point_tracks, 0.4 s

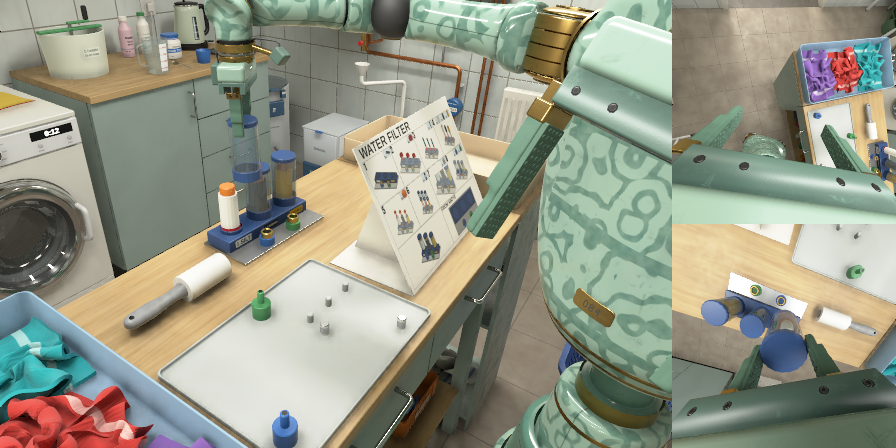R -178 -189 946, -1 86 51, -5 51 -86, 57. L 124 30 262, -43 82 36, -51 -56 65, 110. Base. Camera 598, 3 -86 -51
0: (235.8, 58.6, 0.885)
1: (245.5, 116.9, 0.979)
2: (237.0, 130.6, 0.913)
10: (735.9, 65.8, 0.218)
11: (483.0, 212.6, 0.304)
12: (691.3, 372.9, 0.220)
base: (0.000, 0.000, 0.000)

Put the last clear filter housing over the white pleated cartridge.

0: (234.5, 64.4, 0.891)
1: (243.1, 122.0, 0.983)
2: (236.1, 134.8, 0.924)
10: (736.5, 65.9, 0.218)
11: (483.4, 212.7, 0.304)
12: (691.8, 373.1, 0.220)
